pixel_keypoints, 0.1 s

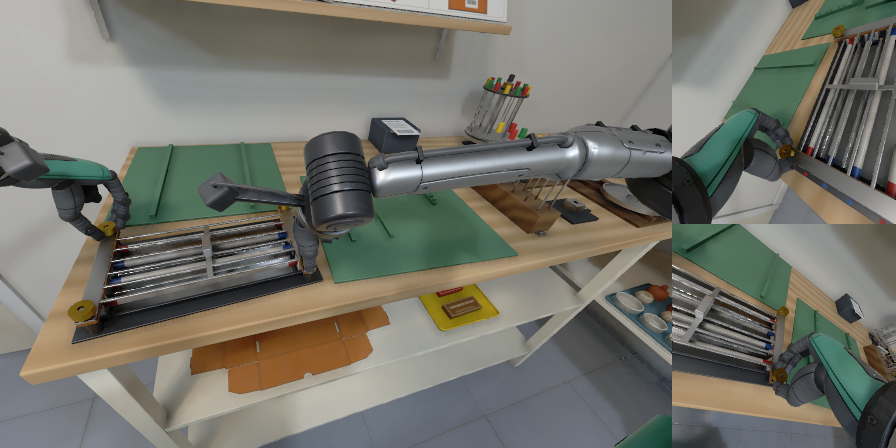R -42 50 428, -11 77 63, -8 -64 76, 15, tips 13 29 124, 24 60 125, 6 60 125, -10 42 56, -22 41 51. L -354 3 436, -11 77 63, -29 58 -76, 15, tips 15 -30 124, 24 -59 124, 6 -61 125, -10 -43 56, -22 -42 51. Base. Head -22 25. Camera 1185, 10 -77 -63

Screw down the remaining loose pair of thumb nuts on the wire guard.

R475447502469553515475540488t504520494i498491497m500491496r500501499l500500500 L236393502266504518280495486t501480493i499506498m499510495r500500500l500500500 B500500500 E501500
